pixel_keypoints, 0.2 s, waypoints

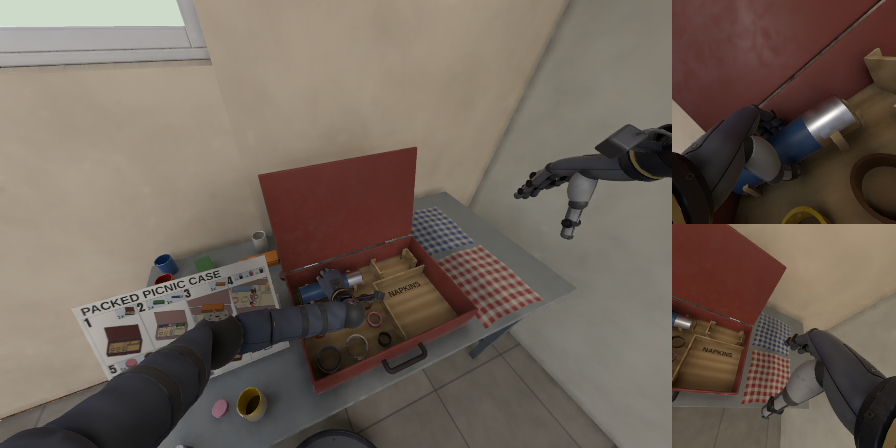R 394 -25 426, 0 74 67, -5 -67 74, 96, tips 15 -12 123, 21 106 124, 4 106 125, -13 107 122, -28 104 102. L -12 218 796, -17 42 89, 32 88 -35, 57, tips 15 -10 125, 21 -82 126, 4 -82 126, -13 -82 122, -27 -78 109. Base. Head -3 42. Camera 735, 0 -75 -67

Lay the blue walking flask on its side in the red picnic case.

R751389502729511499684453500t500500500 L502579500499609497492571503t500508499i500493500m500493500r500493500l500489500 B500500500
